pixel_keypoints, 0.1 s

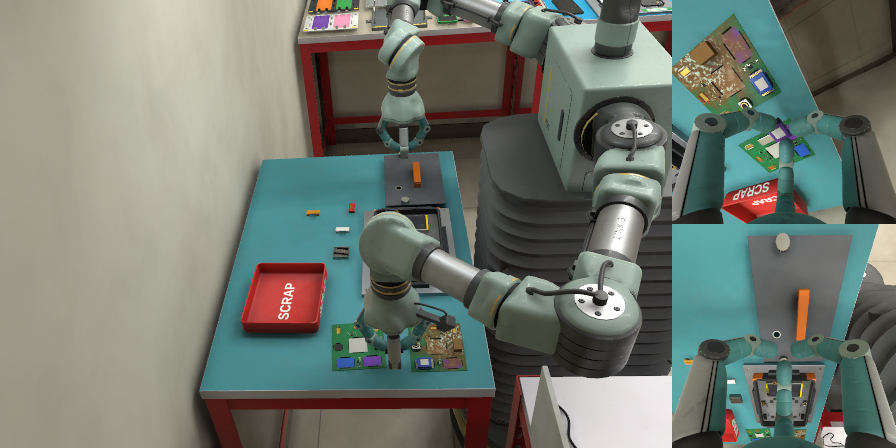R 152 -162 1367, 9 78 62, 83 28 -48, 17, tips 0 -16 133, 14 9 133, -14 9 132. L 95 209 995, 9 78 62, -3 63 -78, 20, tips 0 15 130, 18 -8 132, -18 -7 132. Base. Camera 825, -9 -78 -62

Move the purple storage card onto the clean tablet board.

R565319500560388499572393501t500500500i501500500m500500500 L530622515534706519534688508t500501500i493501497m507501497 B500500500
